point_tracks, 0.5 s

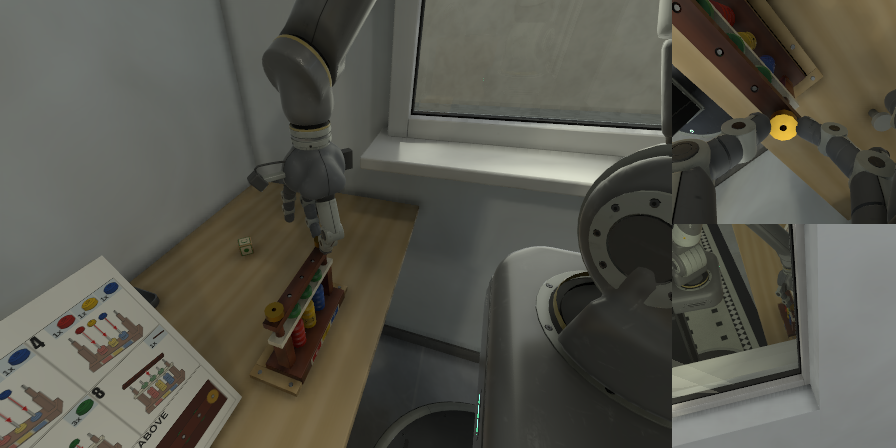R -28 21 547, 4 81 59, -42 -52 74, 21, tips 0 -24 175, 30 95 176, 0 21 178, -30 95 176. Base. Camera 511, -5 -81 -59
0: (313.9, 175.0, 0.476)
1: (324.0, 240.6, 0.532)
2: (315.4, 228.2, 0.562)
3: (0.000, -0.024, 0.175)
4: (0.030, 0.095, 0.176)
5: (0.000, 0.021, 0.178)
6: (-0.030, 0.095, 0.176)
base: (0.000, 0.000, 0.000)

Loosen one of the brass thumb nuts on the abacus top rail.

0: (313.9, 174.6, 0.475)
1: (326.6, 233.9, 0.546)
2: (312.1, 234.2, 0.547)
3: (0.000, -0.017, 0.173)
5: (0.000, 0.009, 0.174)
6: (-0.030, 0.095, 0.177)
